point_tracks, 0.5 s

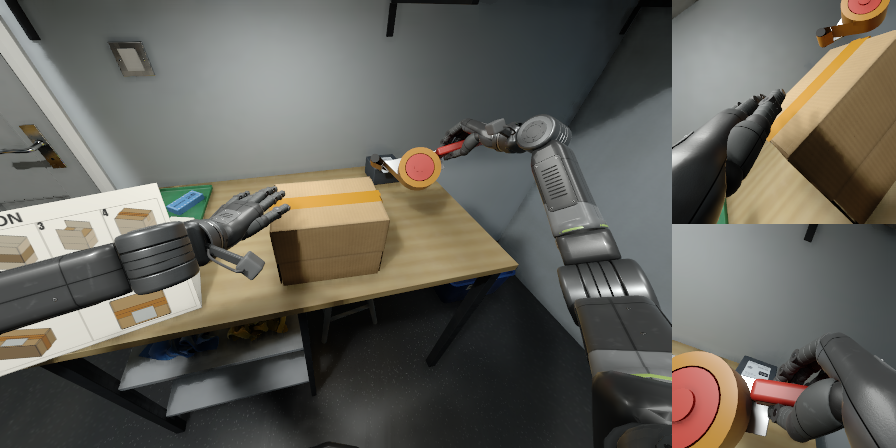R 303 -199 693, -43 37 83, -11 -93 36, 13, tips 14 32 124, 22 62 125, 5 59 125, -12 55 121, -27 62 109. L -146 30 511, 11 42 90, -25 89 -39, 29, tips 56 -104 74, 27 -144 97, 4 -153 102, -17 -142 101, -40 -123 85. Base. Head -15 38. Camera 557, 1 -75 -66
0: (485.4, 119.6, 0.594)
1: (446.9, 155.5, 0.687)
2: (443.7, 145.5, 0.699)
3: (0.014, 0.032, 0.124)
4: (0.022, 0.062, 0.125)
5: (0.005, 0.059, 0.125)
6: (-0.012, 0.055, 0.121)
7: (-0.027, 0.062, 0.109)
10: (235.5, 210.1, 0.403)
11: (258.4, 249.2, 0.502)
12: (267.3, 227.0, 0.521)
13: (0.056, -0.104, 0.074)
14: (0.027, -0.144, 0.097)
15: (0.004, -0.153, 0.102)
16: (-0.017, -0.142, 0.101)
17: (-0.040, -0.123, 0.085)
base: (0.000, 0.000, 0.000)
head: (-0.255, 0.671)

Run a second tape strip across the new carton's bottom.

0: (482.6, 136.4, 0.648)
1: (444.2, 167.4, 0.731)
2: (443.6, 162.8, 0.743)
3: (0.022, 0.070, 0.105)
4: (0.020, 0.038, 0.115)
5: (0.005, 0.053, 0.121)
7: (-0.026, 0.062, 0.109)
10: (235.4, 210.3, 0.403)
11: (258.3, 249.3, 0.502)
12: (267.2, 227.2, 0.521)
14: (0.027, -0.143, 0.097)
16: (-0.018, -0.145, 0.097)
17: (-0.039, -0.123, 0.085)
head: (-0.255, 0.672)
